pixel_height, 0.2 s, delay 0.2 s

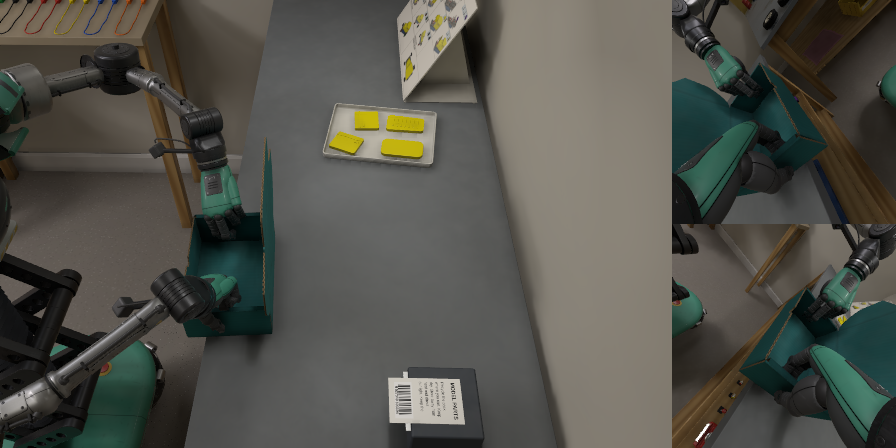R -216 932 622, 19 98 -7, -3 8 100, 5, tips 14 38 124, 23 57 124, 6 57 122, -10 44 56, -22 42 51. L -227 934 852, 21 97 9, -6 -8 99, 6, tips 14 -38 124, 23 -59 123, 6 -59 123, -10 -44 55, -22 -42 50. Base. Camera 973, -1 73 68, 100 1 0

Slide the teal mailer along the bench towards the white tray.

R220326022500500501496t503517494i500499500m500499500r500499500l500500500 L228228036500500501495t501483493i500502500m500504498r500500501l501500500 B500500500
